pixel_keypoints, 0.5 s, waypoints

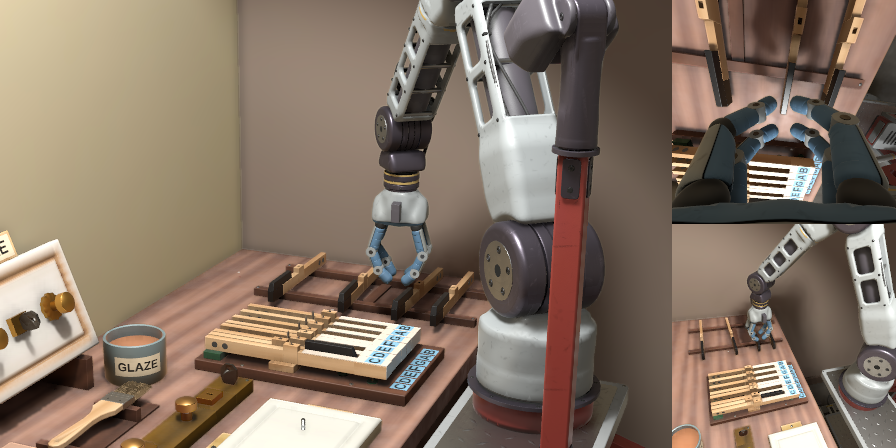R 107 83 1910, -1 96 28, 97 8 -21, 14, tips 19 -15 147, 18 15 146, -18 15 147, -18 -15 146. Camera 708, 1 -96 -28

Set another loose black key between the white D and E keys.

R571476518559574520580577516i500500500m500500500r500501500
